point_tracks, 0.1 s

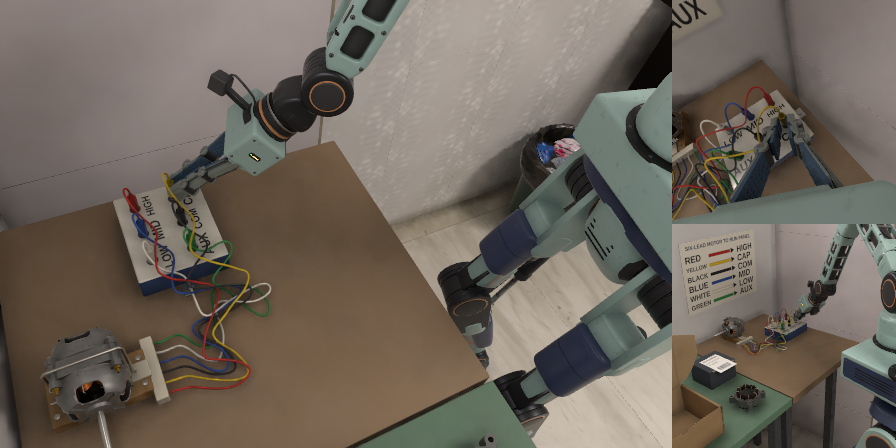R -230 -62 812, -78 42 46, -7 -79 61, 12. Base. Camera 705, 10 -60 -79
0: (238.1, 142.8, 0.758)
1: (180.9, 189.9, 0.803)
2: (183.0, 174.0, 0.822)
base: (0.000, 0.000, 0.000)

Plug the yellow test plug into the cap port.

0: (239.0, 148.0, 0.766)
1: (183.1, 191.7, 0.815)
2: (184.5, 181.6, 0.828)
